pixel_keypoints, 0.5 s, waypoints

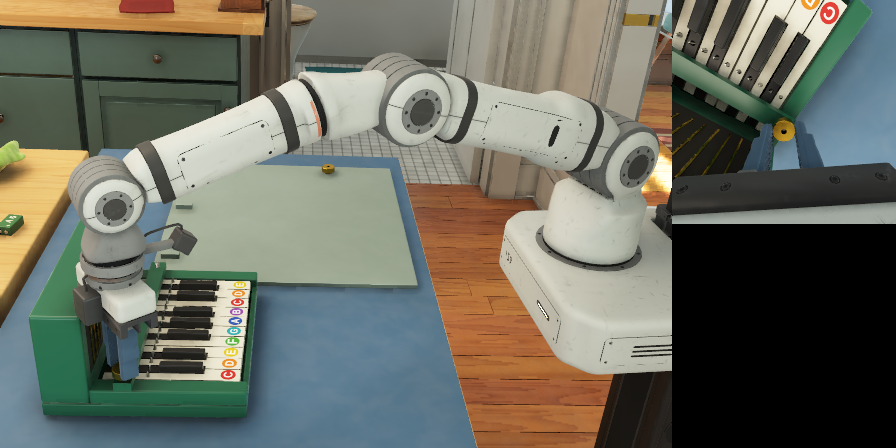R -258 166 965, -5 89 46, 64 38 -67, 24. Camera 1571, 5 -88 -47

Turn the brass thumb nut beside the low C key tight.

R278576500277686504297720495
